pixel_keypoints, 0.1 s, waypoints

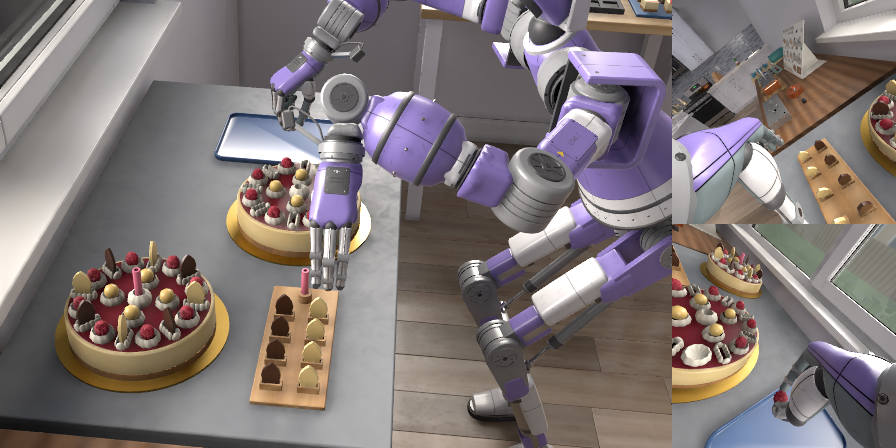R -87 -204 1726, -4 80 59, -90 23 -37, 7, tips 15 31 124, 15 63 126, 6 44 70, -10 40 62. L -17 45 1247, -3 81 59, 8 -59 81, 96, tips 15 12 123, 21 -106 124, 4 -106 125, -13 -107 122. Base. Camera 1756, 4 -81 -59

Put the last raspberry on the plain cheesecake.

R463270486466352486457354487t500503500i500497500m500500500r500500500 L490441500491509500484583500
